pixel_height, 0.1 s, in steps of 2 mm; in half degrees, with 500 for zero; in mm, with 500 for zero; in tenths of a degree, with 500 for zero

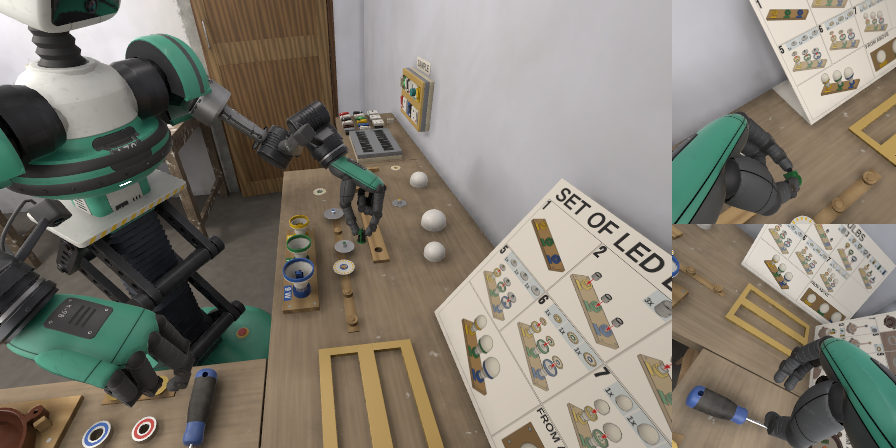R -224 342 200, 1 100 0, 100 -1 -1, 32, tips 15 23 124, 24 71 125, 6 70 125, -10 40 66, -22 39 59. L 29 369 493, -5 93 -37, -99 1 16, 1, tips 15 -35 124, 16 -58 125, 7 -44 63, -10 -41 57, -22 -41 52. Base. Camera 1297, -3 58 81, 100 6 0

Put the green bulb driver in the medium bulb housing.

R154373478500500500501t500500500i500500499m500500500l500500500 L332223465500519501499t501493498i501507498m500499499r500499499l500499499 B500500500
